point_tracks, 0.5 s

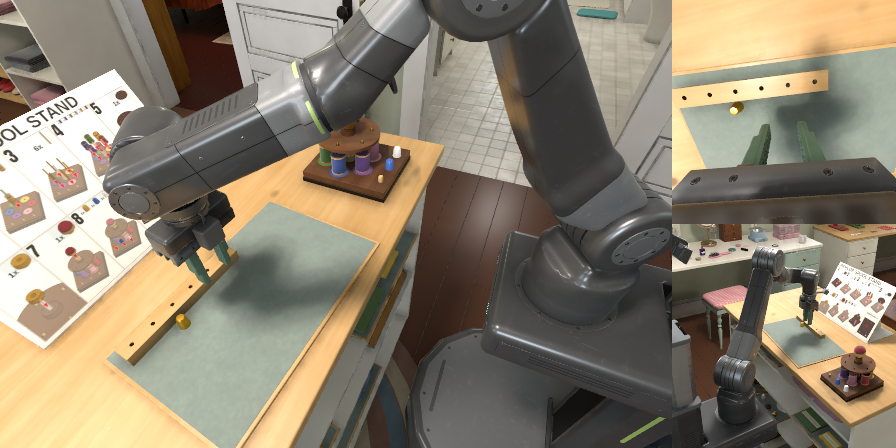R -195 67 594, 7 70 71, 55 -63 56, 34. Base. Camera 541, -6 -70 -71
0: (185.3, 210.6, 0.509)
1: (199.5, 277.3, 0.579)
2: (224.4, 253.8, 0.609)
base: (0.000, 0.000, 0.000)

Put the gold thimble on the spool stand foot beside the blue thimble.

0: (138.8, 257.9, 0.492)
1: (158.6, 320.7, 0.562)
2: (186.1, 294.2, 0.593)
